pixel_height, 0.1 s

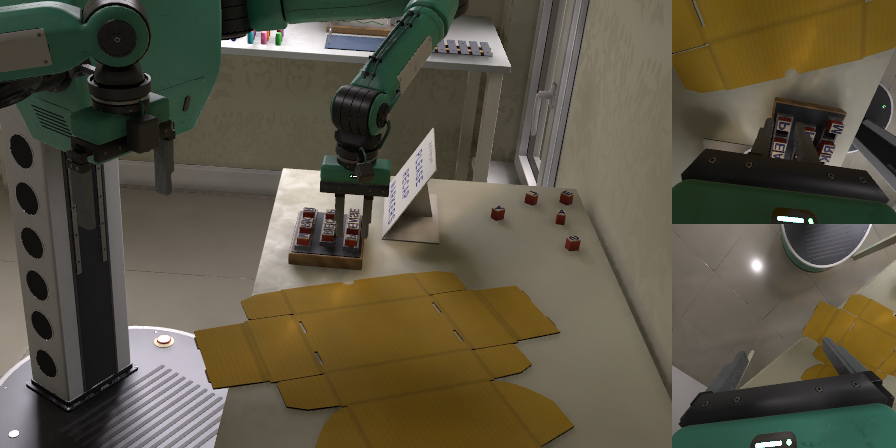R -223 480 946, 0 100 0, 59 0 81, 110. L 66 691 1298, 1 100 -1, -100 1 7, 31. Base. Camera 754, 3 47 88, 100 -6 0

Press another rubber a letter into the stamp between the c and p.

R125199274 L360219081500469500500 B500500500
